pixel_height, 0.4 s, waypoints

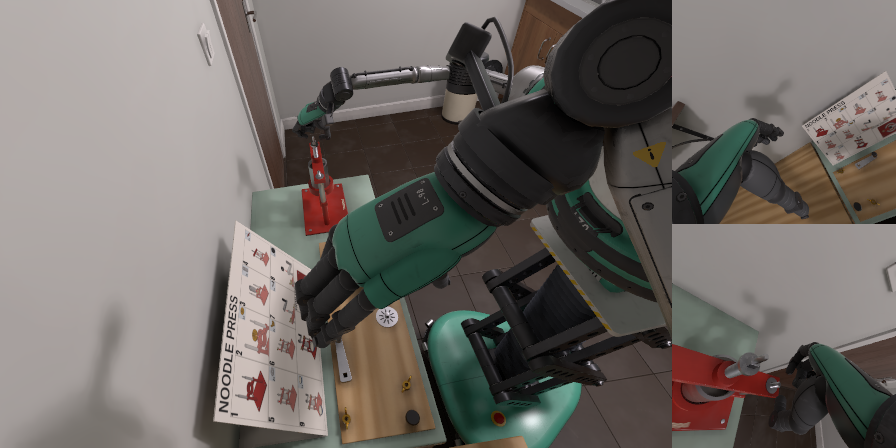R -120 608 881, 3 98 21, -98 -1 22, 20, tips 17 22 107, 17 72 107, 6 43 74, -10 40 65, -22 39 59. L 16 276 156, 0 100 0, 99 0 17, 96, tips 15 12 123, 21 -106 124, 4 -106 125, -13 -107 122, -28 -104 102. Base. Camera 837, -7 75 65, 100 9 0

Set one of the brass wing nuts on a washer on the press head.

R313136239500500500501i500500500m500500500r500500501l500500500 L378289562500500500500 B500500500
